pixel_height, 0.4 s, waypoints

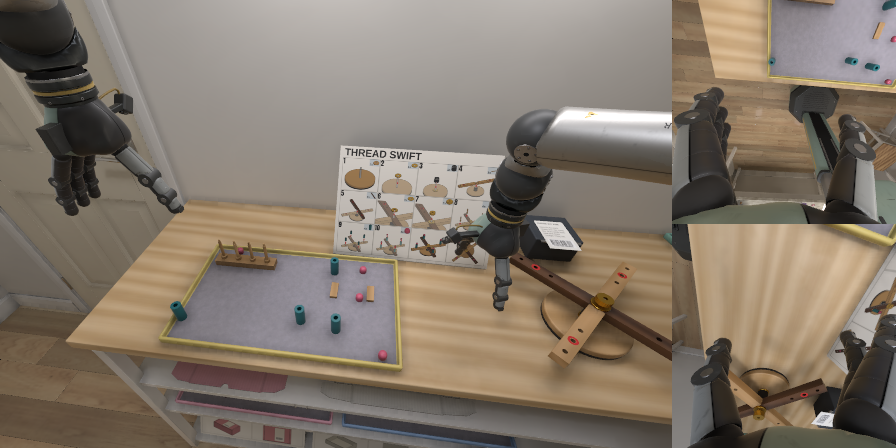R 296 477 414, 0 100 0, -21 0 98, 126, tips 0 -74 146, 23 100 131, 0 74 147, -23 102 129. L -316 259 369, 0 100 0, 99 0 -11, 126, tips 0 76 145, 23 -74 147, 0 -74 147, -23 -74 147. Base. Camera 614, 0 64 77, 100 0 0

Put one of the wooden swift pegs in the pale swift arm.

R478273137500500500500t500498499i500503498m500500500r500500500 L127199356500500500500 B512525540
